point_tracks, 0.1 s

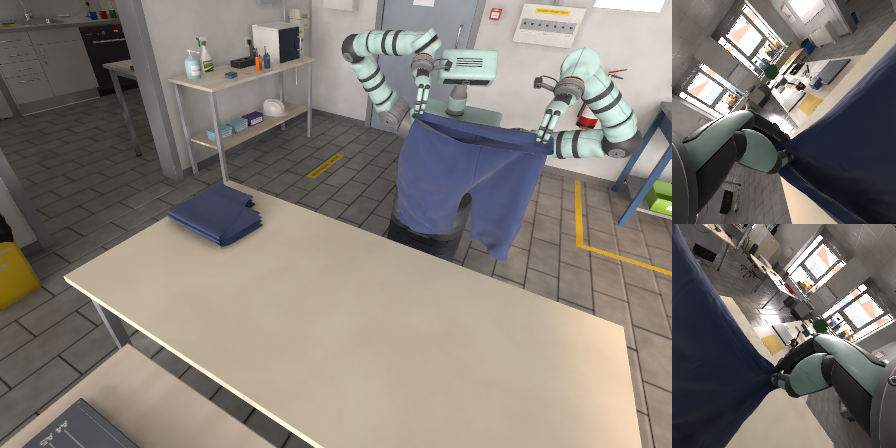R 240 -327 987, -9 90 42, -20 39 -90, 0, tips 15 37 103, 18 48 105, 4 44 103. L 522 -216 868, -16 88 44, 52 -30 80, 0, tips 11 -38 102, 19 -48 105, 4 -49 105. Base. Camera 811, 5 -80 -60
0: (426.8, 63.8, 0.937)
1: (418.4, 109.2, 0.996)
2: (418.5, 109.9, 0.978)
3: (0.015, 0.037, 0.103)
4: (0.018, 0.048, 0.105)
5: (0.004, 0.044, 0.103)
10: (562.6, 87.5, 0.815)
11: (541.2, 137.2, 0.876)
12: (540.8, 138.0, 0.860)
13: (0.011, -0.038, 0.102)
14: (0.019, -0.048, 0.105)
15: (0.004, -0.049, 0.105)
base: (0.000, 0.000, 0.000)

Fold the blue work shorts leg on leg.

0: (426.2, 64.0, 0.937)
1: (417.8, 109.4, 0.996)
2: (417.9, 110.1, 0.978)
3: (0.018, 0.067, 0.083)
4: (0.016, 0.024, 0.092)
5: (0.004, 0.035, 0.098)
10: (562.5, 87.8, 0.814)
11: (541.1, 137.5, 0.875)
12: (540.7, 138.3, 0.859)
13: (0.018, -0.067, 0.083)
14: (0.016, -0.025, 0.092)
15: (0.004, -0.036, 0.098)
